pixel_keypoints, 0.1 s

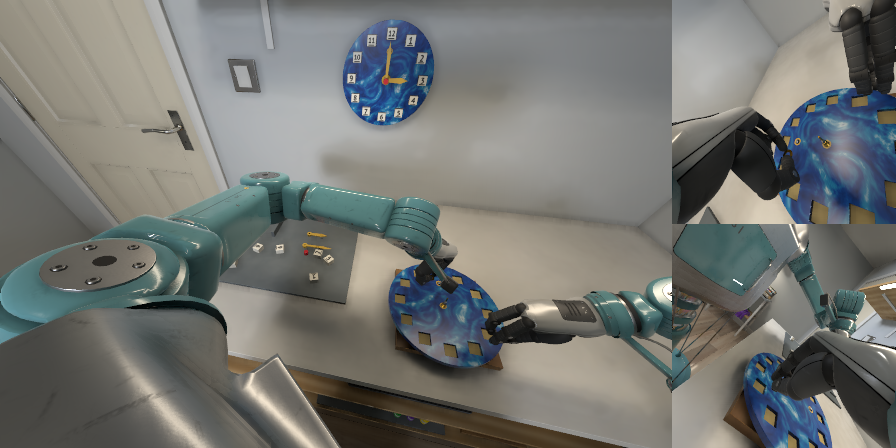R 294 205 406, -40 63 66, -90 -42 -14, 0, tips 15 41 124, 21 51 126, 4 50 125. L 208 119 500, 0 75 66, -83 37 -43, 3, tips 18 -33 107, 19 -58 109, 6 -44 65. Base. Head 47 41. Camera 502, 0 -76 -66

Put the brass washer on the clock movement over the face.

R731630500t500503499i500497499m500500500 L629542450605600461610595456t500498498i500505497m500500500 B500500500
